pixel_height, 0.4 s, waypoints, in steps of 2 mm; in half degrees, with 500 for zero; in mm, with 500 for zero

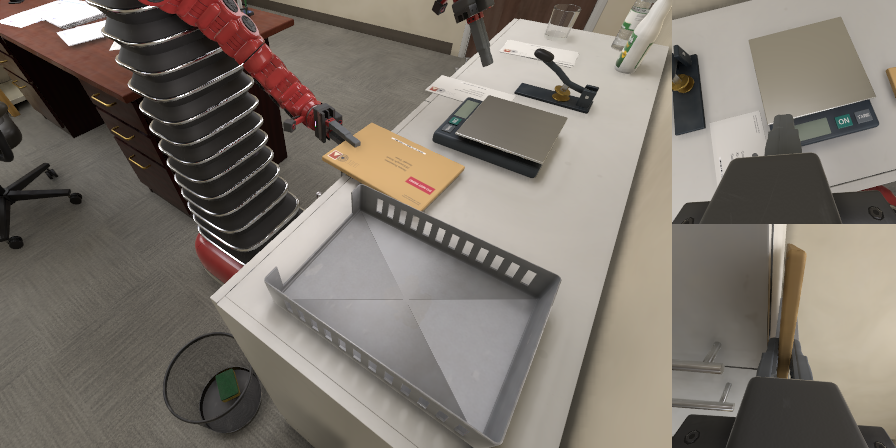R 30 466 640, 59 1 -81, 1 -100 -1, 12. L 336 348 795, 40 81 -43, -73 0 -69, 0. Camera 1335, -2 75 66, 100 2 0

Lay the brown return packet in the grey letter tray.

R378124479499500499489 L486059494
